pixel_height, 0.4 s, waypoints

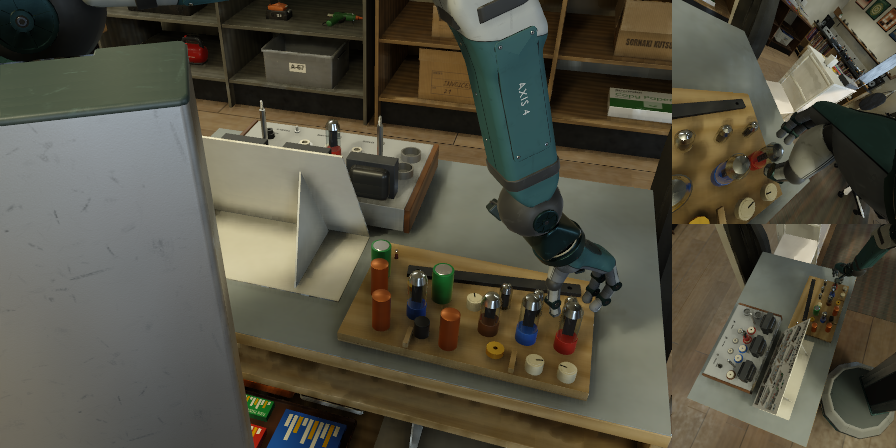R 324 657 697, 0 100 0, 96 0 28, 43, tips 15 18 124, 24 76 126, 6 76 126. Base. Camera 767, -2 59 81, 100 3 0

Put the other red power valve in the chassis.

R570314087500500500501t500500500i500500500m500500500 B500500500
